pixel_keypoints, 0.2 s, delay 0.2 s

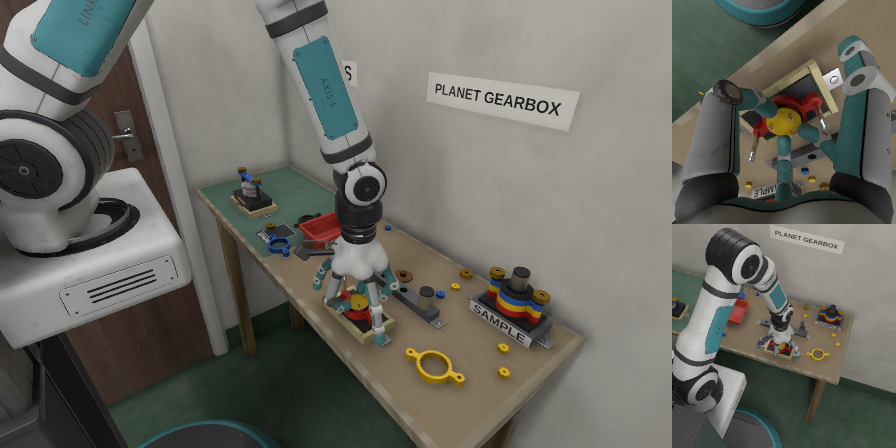R 41 148 686, 2 87 50, 79 -32 52, 36, tips 0 -26 133, 89 -29 145, 15 21 133, -15 21 133, -89 -29 145. Base. Camera 511, -2 -86 -50

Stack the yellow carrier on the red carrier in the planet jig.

R521539503512624509528610498t500505497i501500500m497497498r502497498l500500500 B500500500
